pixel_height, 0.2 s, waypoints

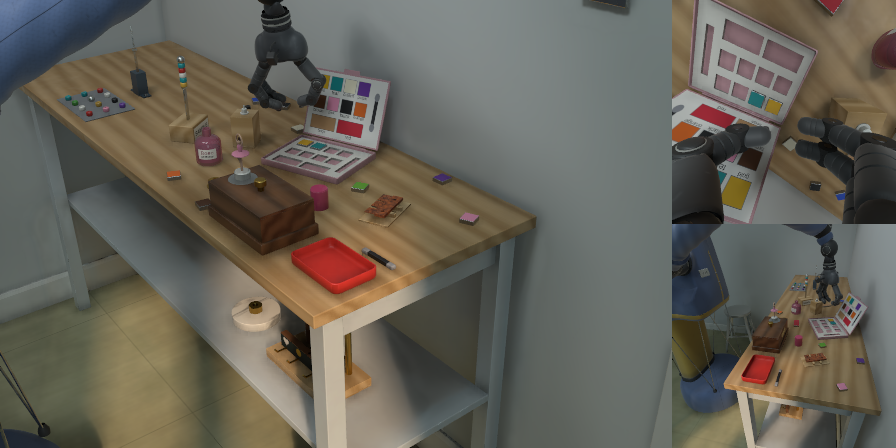R -115 620 1640, 10 99 9, -97 7 25, 29, tips 0 -27 159, 15 25 161, -15 25 160. Base. Camera 717, -1 49 87, 100 3 0

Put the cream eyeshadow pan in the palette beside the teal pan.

R278094111499473494501t500500500i500500500m500500500 B500500500
